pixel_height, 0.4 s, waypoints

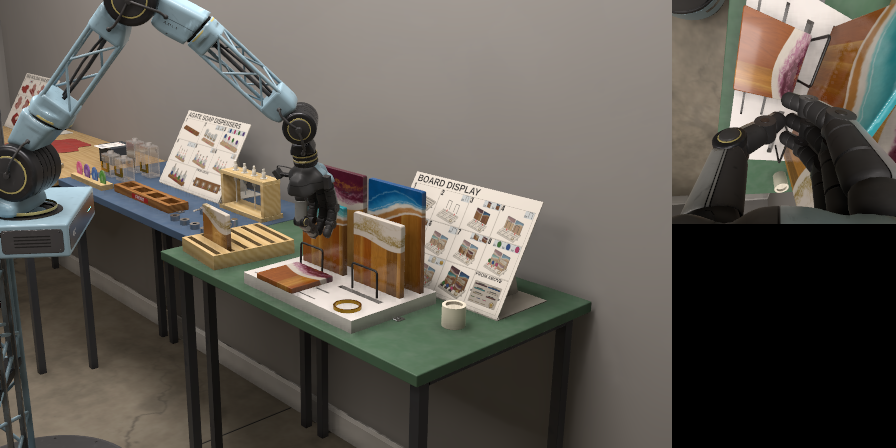R -54 630 2038, 11 98 17, 57 -21 80, 0, tips 0 -10 175, 30 5 177, 0 11 179, -30 5 177. Base. Camera 812, 0 29 96, 100 0 0

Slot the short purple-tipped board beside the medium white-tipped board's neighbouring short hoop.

R307230169491443500500t500501500i500500500m500496499r500500500 B500500500
